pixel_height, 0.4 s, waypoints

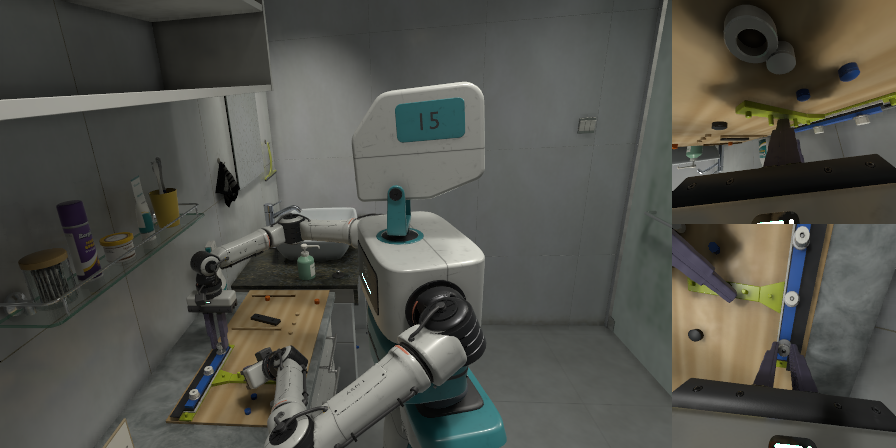R -389 703 1019, 0 100 0, -99 0 12, 21. L -288 730 923, -57 54 62, -74 0 -68, 0. Base. Camera 765, -2 33 94, 100 7 0

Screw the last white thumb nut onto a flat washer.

R219346052500501500492 L248373027498499498500 B500500500
